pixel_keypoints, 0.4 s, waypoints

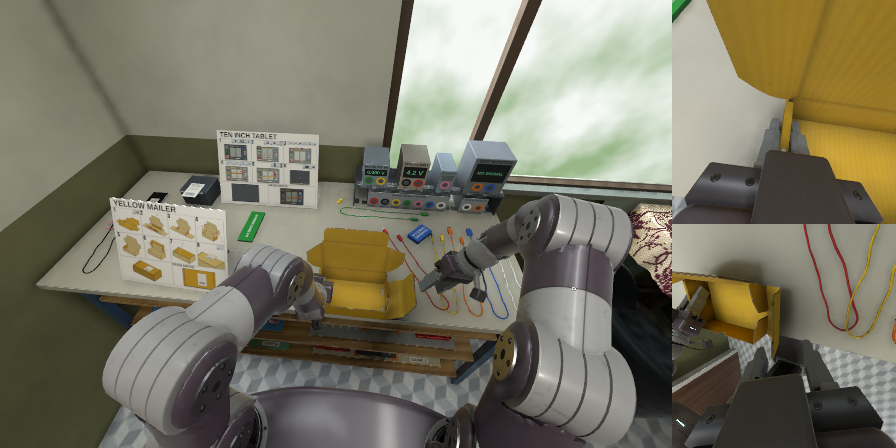R 264 173 749, -43 60 68, 90 19 40, 50. L -54 187 882, 4 -5 100, 99 13 -3, 15. Base. Camera 795, 0 -69 -72

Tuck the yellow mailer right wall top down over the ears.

R616581575578604578597614560 L478603506486585505478583505 B500500500
